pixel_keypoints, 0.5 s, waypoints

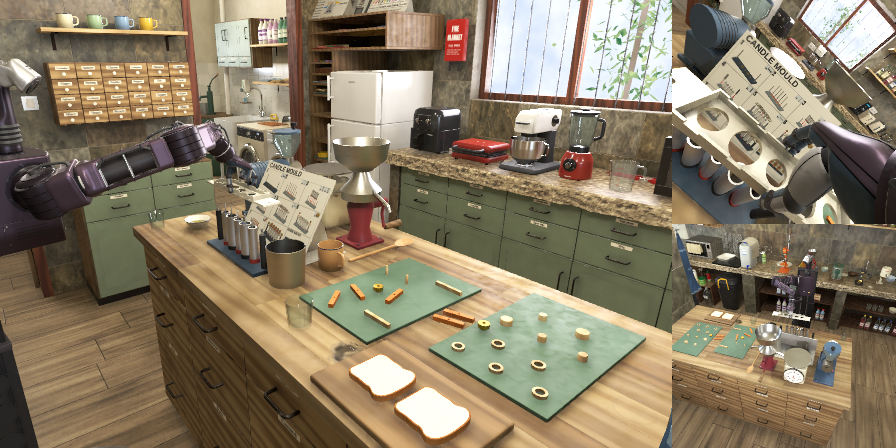R -298 -113 1465, 0 94 33, 77 -21 61, 52, tips 13 7 105, 21 71 105, 5 72 105, -9 36 47, -18 35 42. Base. Camera 1537, -1 -94 -33

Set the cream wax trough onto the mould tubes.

R399413558393469560409464552t504537491i499481497m499481495r500499500l500500500 B500500500
